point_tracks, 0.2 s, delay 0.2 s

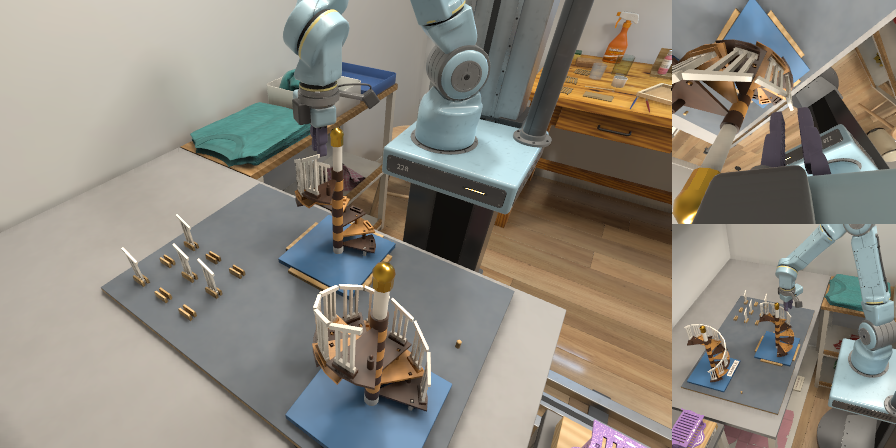R -28 -139 696, 1 77 64, -42 -58 70, 14. Base. Camera 566, -1 -77 -64
0: (317.2, 81.3, 0.619)
1: (323.4, 151.2, 0.684)
2: (316.2, 143.2, 0.708)
base: (0.000, 0.000, 0.000)

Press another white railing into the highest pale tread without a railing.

0: (280.3, 67.1, 0.583)
1: (288.4, 142.8, 0.647)
2: (286.0, 133.9, 0.672)
